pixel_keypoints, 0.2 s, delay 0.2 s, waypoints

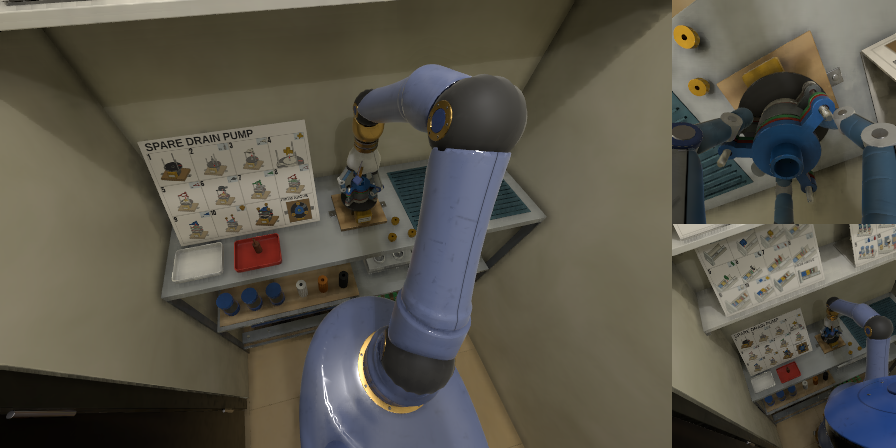R 73 -109 775, -1 58 81, -72 -57 40, 68, tips 0 -42 146, 36 21 146, -36 21 146. Base. Head -11 55. Camera 674, 0 -58 -82

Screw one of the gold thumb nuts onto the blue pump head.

R527384469537448469512422476t500501500i500500500m500500500 B500500500
